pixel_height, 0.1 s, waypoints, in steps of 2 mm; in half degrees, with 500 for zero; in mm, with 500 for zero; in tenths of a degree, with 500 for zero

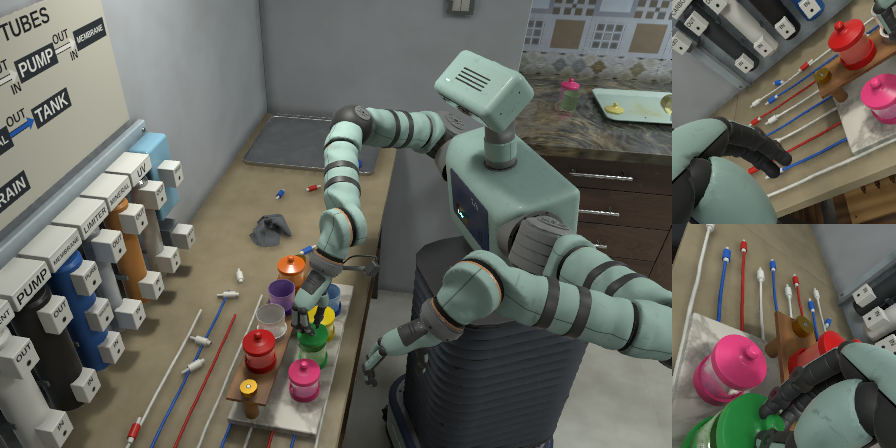R -46 755 707, 1 100 -1, -72 0 -70, 5, tips 12 28 104, 20 45 105, 5 46 105. L 93 665 530, 0 100 0, 98 0 20, 64, tips 13 -1 105, 20 -77 105, 5 -78 105. Base. Camera 1727, 0 59 81, 100 0 0

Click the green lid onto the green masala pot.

R310327484500500503495t501514495i498493497m500493497 L395371531499501500501t500500500i500500500m500500500 B500500500
